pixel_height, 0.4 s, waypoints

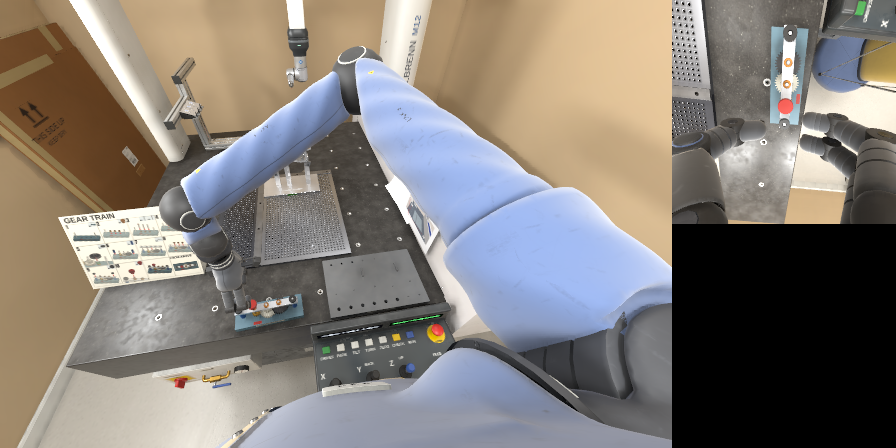R -284 683 321, 0 100 1, 21 1 -98, 40, tips 0 -32 159, 15 30 160, -15 30 160. Base. Camera 871, 0 75 66, 100 0 0

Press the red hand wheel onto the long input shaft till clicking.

R241289199499499499501t500500501i500500500m500499500 B500500500
